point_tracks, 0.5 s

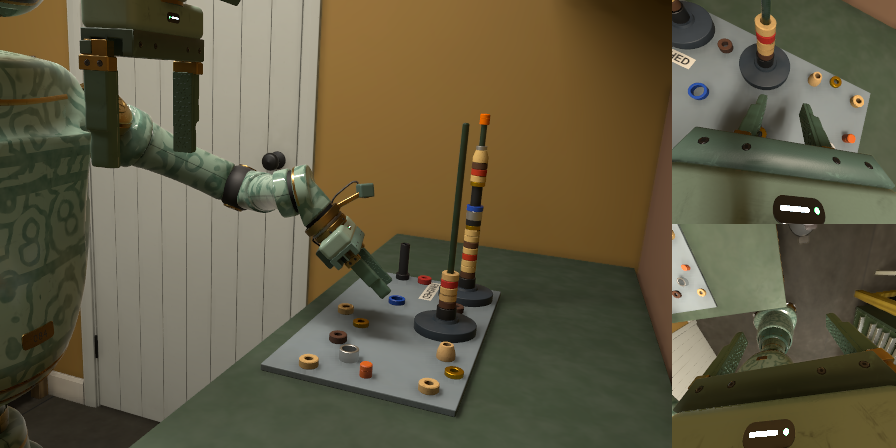R -163 -69 533, -6 97 24, -28 21 -94, 110. L 77 98 1005, 68 73 9, -12 23 -97, 46. Base. Camera 428, 6 -97 -24
0: (146.3, -1.2, 0.504)
1: (186.2, 138.1, 0.593)
2: (100.8, 151.7, 0.472)
10: (331.9, 229.9, 0.994)
11: (380.7, 289.6, 0.973)
12: (382.5, 276.5, 1.037)
base: (0.000, 0.000, 0.000)

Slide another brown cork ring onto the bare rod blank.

0: (146.2, -1.1, 0.504)
1: (186.2, 138.2, 0.593)
2: (100.9, 151.8, 0.472)
10: (281.6, 252.4, 0.969)
11: (330.8, 313.9, 0.947)
12: (335.8, 299.1, 1.011)
